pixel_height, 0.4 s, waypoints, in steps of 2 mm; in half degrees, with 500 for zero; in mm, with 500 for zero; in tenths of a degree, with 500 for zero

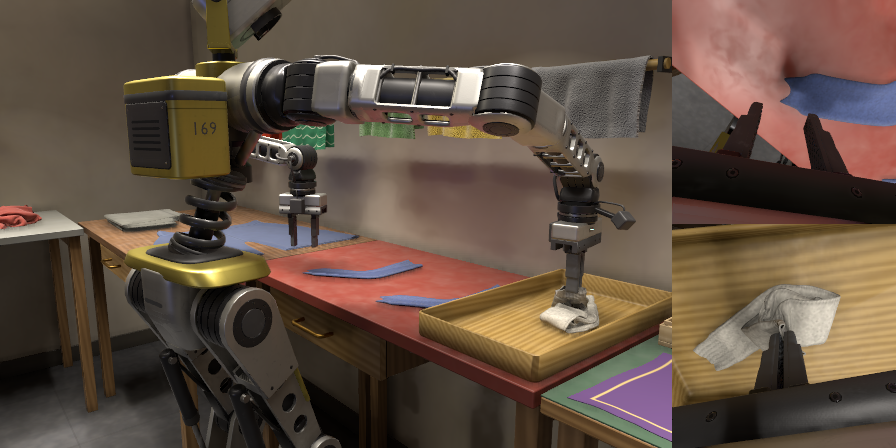R 428 296 947, 0 100 0, -71 0 -71, 2. L -85 288 1323, 0 100 0, 94 0 -35, 45. Base. Camera 1130, 0 18 98, 100 2 0

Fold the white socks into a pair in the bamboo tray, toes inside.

R568300406500520500498 L303241421 B500500500
